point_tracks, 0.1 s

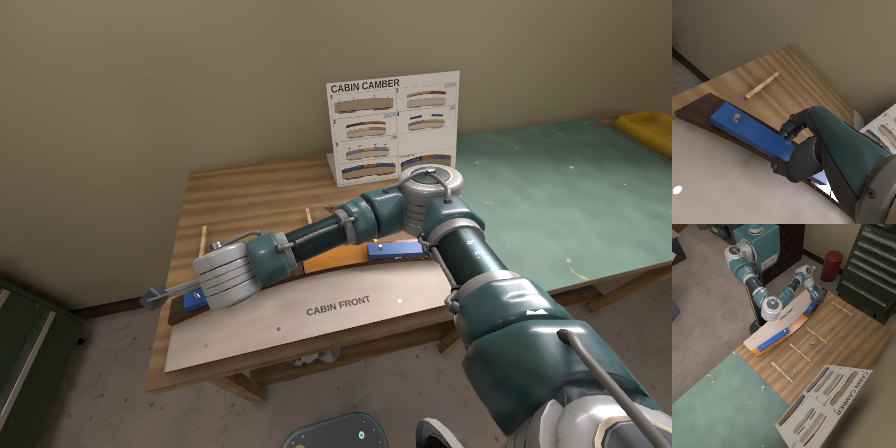R -203 124 551, -3 64 76, -38 -71 59, 31, tips 15 23 124, 24 69 125, 6 69 125, -10 43 56, -22 41 51. Base. Head -13 50. Camera 568, 0 -64 -76
0: (222.6, 249.0, 0.459)
1: (241.7, 291.3, 0.536)
2: (237.7, 271.1, 0.566)
3: (0.015, 0.023, 0.124)
4: (0.024, 0.069, 0.125)
5: (0.006, 0.069, 0.125)
6: (-0.010, 0.043, 0.056)
7: (-0.022, 0.041, 0.051)
base: (0.000, 0.000, 0.000)
head: (-0.228, 0.868)

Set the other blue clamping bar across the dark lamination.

0: (220.5, 245.1, 0.451)
1: (240.5, 290.0, 0.526)
2: (236.0, 267.1, 0.559)
3: (0.015, 0.018, 0.124)
4: (0.024, 0.075, 0.125)
5: (0.006, 0.075, 0.125)
6: (-0.010, 0.042, 0.057)
7: (-0.021, 0.041, 0.052)
